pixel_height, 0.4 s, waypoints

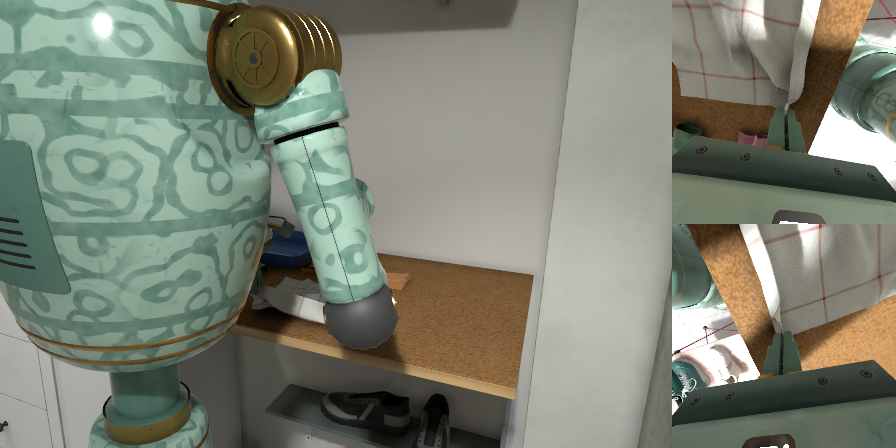R 33 388 872, 5 99 13, 42 -13 90, 2. L -167 386 961, 6 99 11, -42 13 -90, 2. Base. Camera 440, 0 25 97, 100 -1 0

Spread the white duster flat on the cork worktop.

R345323026495500502501 L246303027495501503501 B500500500
